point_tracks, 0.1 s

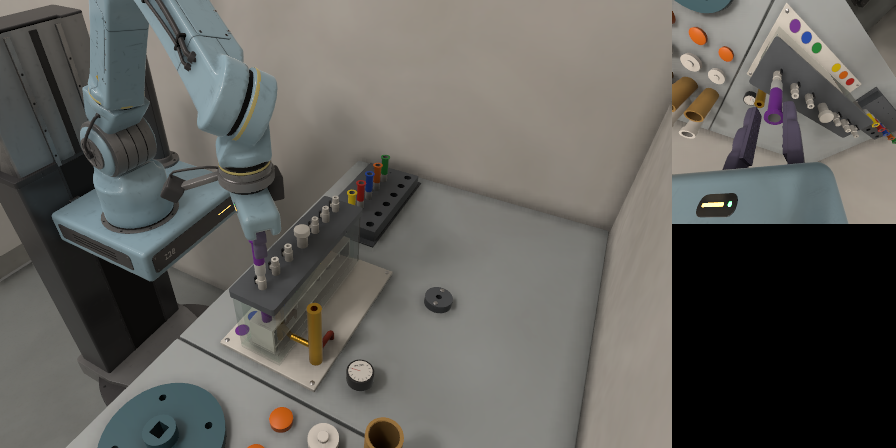R -112 15 643, 0 78 62, -36 -58 73, 27. Camera 1464, 0 -79 -62
0: (243.3, 157.8, 0.568)
1: (257.8, 244.2, 0.626)
2: (249.9, 223.7, 0.660)

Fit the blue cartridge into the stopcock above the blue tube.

0: (242.6, 152.9, 0.566)
1: (257.7, 241.6, 0.621)
2: (248.6, 218.2, 0.660)
